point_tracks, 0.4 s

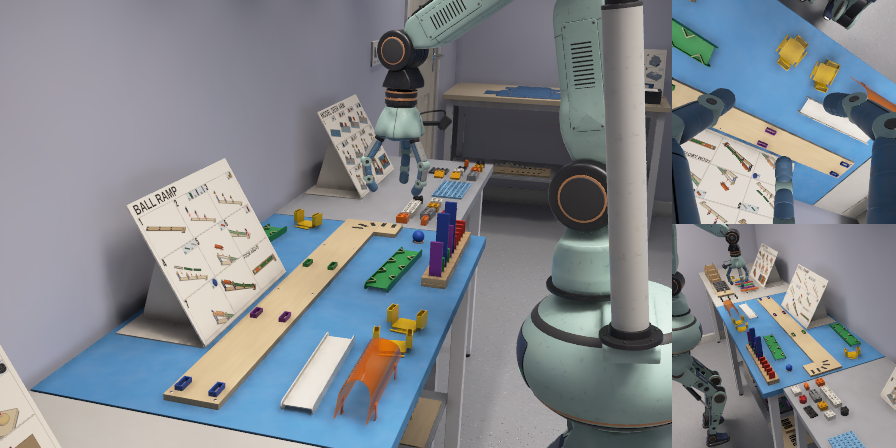R 118 -78 1538, -2 96 29, -30 27 -91, 82, tips 0 -55 147, 40 23 147, -40 23 147. Base. Camera 679, 2 -95 -30
0: (399.1, 120.1, 1.503)
1: (402.5, 176.5, 1.585)
2: (390.1, 188.6, 1.492)
3: (0.000, -0.055, 0.147)
4: (0.040, 0.023, 0.147)
5: (-0.040, 0.023, 0.147)
base: (0.000, 0.000, 0.000)

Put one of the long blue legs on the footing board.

0: (410.5, 122.4, 1.567)
1: (411.6, 178.1, 1.634)
2: (403.9, 186.2, 1.571)
3: (0.000, -0.038, 0.147)
4: (0.023, 0.014, 0.147)
5: (-0.023, 0.014, 0.147)
